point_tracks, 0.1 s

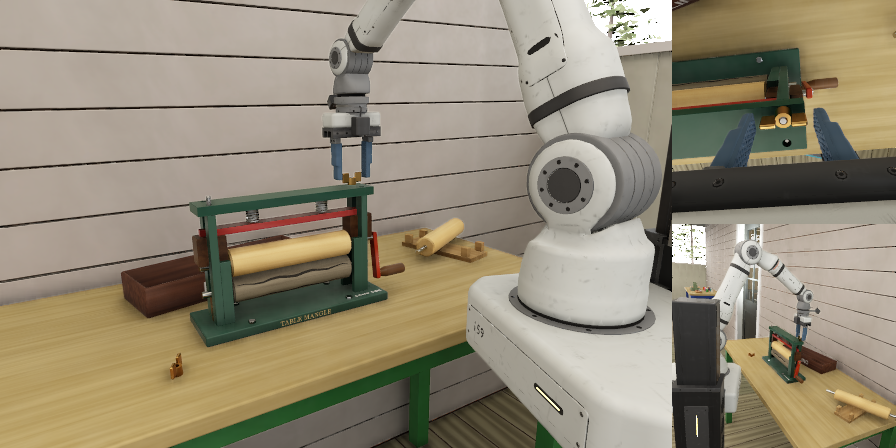R 33 -106 956, 2 97 24, 88 -13 47, 56. Base. Camera 390, -2 -97 -24
0: (350.5, 112.1, 0.928)
1: (335.0, 173.3, 0.939)
2: (366.6, 170.4, 0.974)
base: (0.000, 0.000, 0.000)

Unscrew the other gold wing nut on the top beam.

0: (350.7, 116.2, 0.929)
1: (335.2, 177.2, 0.940)
2: (366.7, 174.2, 0.976)
